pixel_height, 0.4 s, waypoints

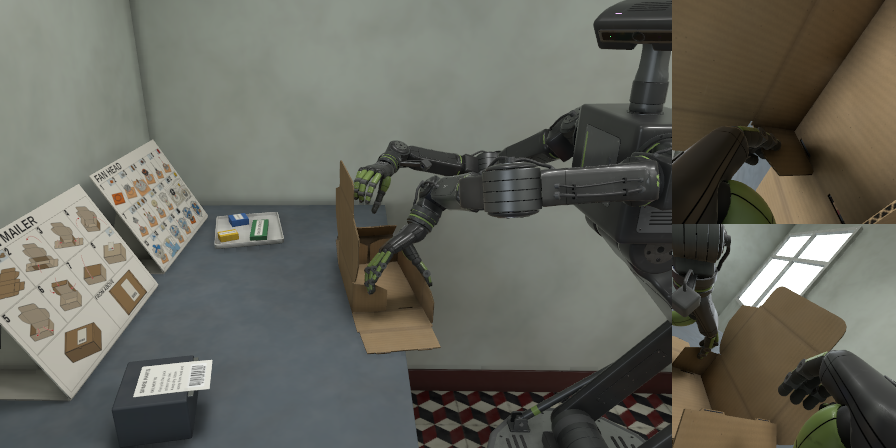R 84 451 1307, -33 78 -54, -34 -63 -70, 60, tips 15 9 124, 21 84 126, 4 84 125, -13 85 122, -27 83 111. L 130 546 1022, 9 90 -43, 99 -3 14, 96, tips 15 18 119, 22 -112 121, 3 -113 122, -12 -113 118, -28 -110 98. Base. Camera 605, -1 36 93, 100 2 0

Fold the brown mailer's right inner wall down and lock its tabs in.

R364223090478492519501t500499500i500500500m500500500r500500500l499503498 L399288053499500497500t501499500i487507501m513503501r500501500l499499499 B500500500
